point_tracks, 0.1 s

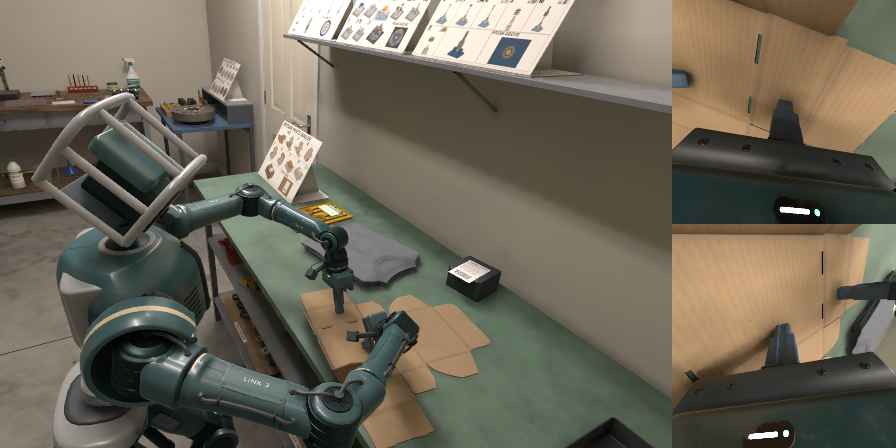R 78 307 1094, -29 40 87, -30 -90 32, 0. L 10 241 1218, 7 96 28, -42 -22 88, 0. Base. Camera 781, 4 -89 -45
0: (384.0, 334.9, 0.990)
1: (366.8, 347.0, 1.091)
2: (364.4, 339.2, 1.098)
10: (335.5, 268.6, 1.185)
11: (336.9, 306.4, 1.227)
12: (339.9, 309.2, 1.209)
base: (0.000, 0.000, 0.000)

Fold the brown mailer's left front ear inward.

0: (383.0, 337.2, 0.996)
1: (365.8, 349.5, 1.096)
2: (363.3, 341.6, 1.103)
10: (333.5, 262.9, 1.171)
11: (334.2, 301.3, 1.214)
12: (337.2, 304.1, 1.196)
